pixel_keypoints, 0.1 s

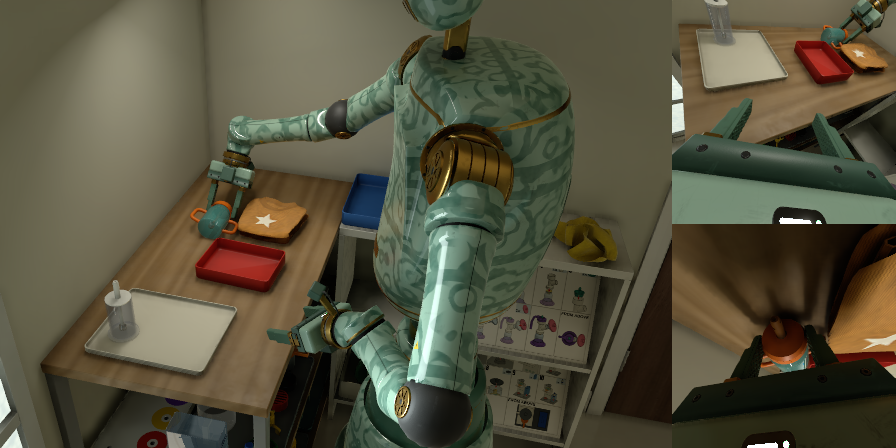R -299 -36 1672, -26 97 0, 96 26 -8, 57. L -85 190 1226, -67 4 75, 69 -36 63, 85. Base. Camera 909, 5 -84 -53

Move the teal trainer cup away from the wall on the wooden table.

R398414500375476500397484501 L496653500 B500500500
